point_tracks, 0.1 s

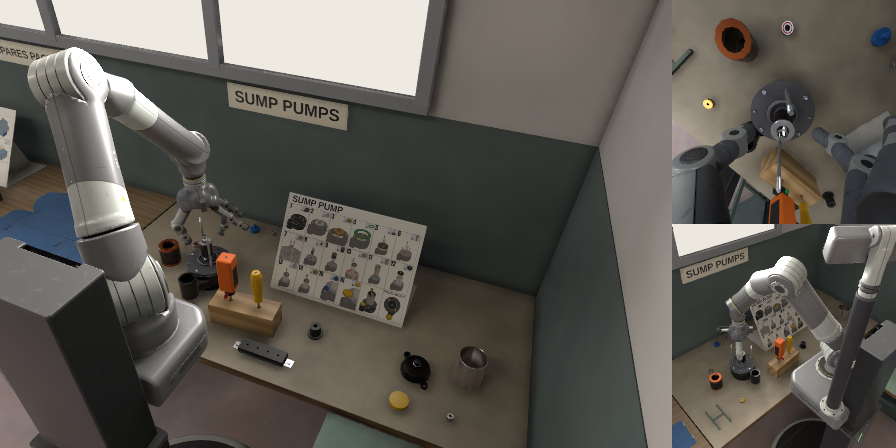R -390 29 1389, -3 80 60, 88 -27 40, 76, tips 0 -51 176, 30 124 157, 0 49 178, -30 118 163. Base. Camera 1029, 4 -81 -59
0: (197.3, 199.1, 1.317)
1: (187.0, 237.3, 1.370)
2: (219.1, 228.3, 1.408)
3: (0.000, -0.051, 0.176)
4: (0.030, 0.124, 0.157)
5: (0.000, 0.049, 0.178)
6: (-0.030, 0.118, 0.163)
base: (0.000, 0.000, 0.000)

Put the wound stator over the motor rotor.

0: (193.4, 196.6, 1.341)
1: (183.4, 234.9, 1.391)
2: (214.7, 225.2, 1.434)
3: (0.000, -0.050, 0.176)
5: (0.000, 0.048, 0.177)
6: (-0.030, 0.121, 0.160)
